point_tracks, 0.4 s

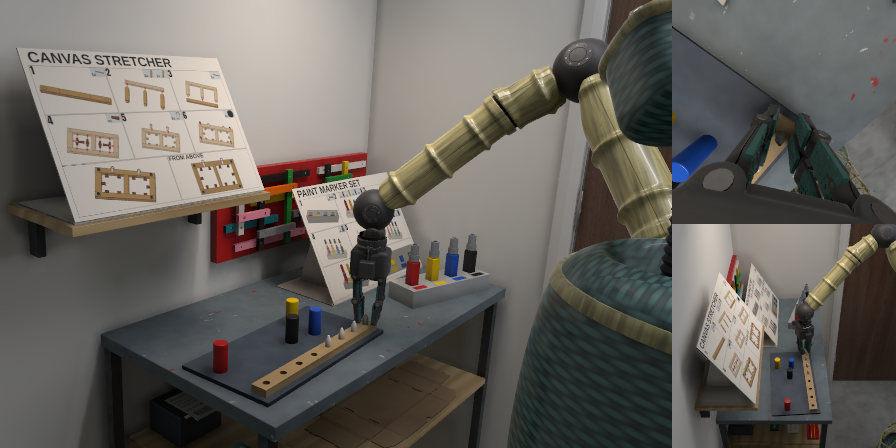R 69 194 1347, -4 97 25, 97 10 -23, 24. Base. Camera 1368, 5 -97 -25
0: (369.8, 259.4, 1.318)
1: (357.0, 310.3, 1.352)
2: (376.5, 313.0, 1.342)
base: (0.000, 0.000, 0.000)

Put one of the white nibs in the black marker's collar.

0: (369.8, 259.5, 1.318)
1: (361.8, 311.1, 1.350)
2: (371.6, 312.5, 1.345)
